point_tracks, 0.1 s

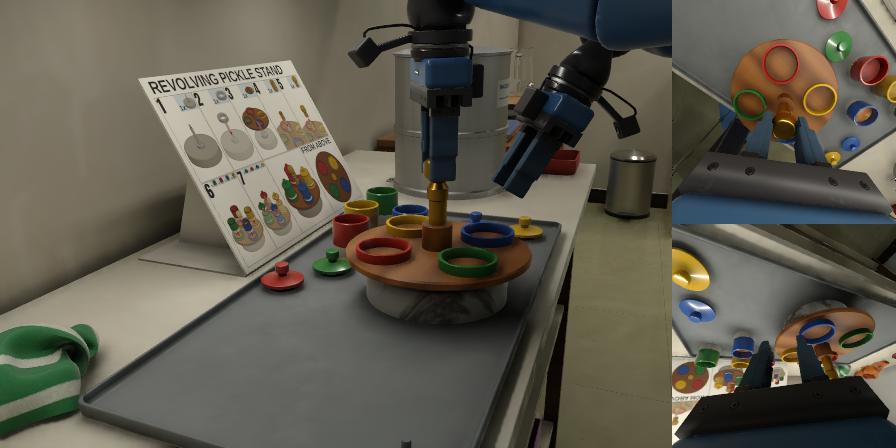R 230 -56 812, -49 84 22, 8 30 -95, 35. L 118 -66 718, 4 95 30, -8 -30 95, 33. Base. Camera 324, -3 -95 -30
0: (562.7, 99.6, 0.786)
1: (503.0, 175.9, 0.838)
2: (517.8, 185.7, 0.786)
10: (438.6, 58.6, 0.682)
11: (432.1, 161.1, 0.743)
12: (442.6, 170.6, 0.693)
base: (0.000, 0.000, 0.000)

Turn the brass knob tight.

0: (562.5, 99.5, 0.786)
1: (499.3, 173.4, 0.853)
2: (522.2, 188.6, 0.772)
10: (438.4, 58.8, 0.682)
11: (430.9, 160.1, 0.750)
12: (443.8, 172.1, 0.686)
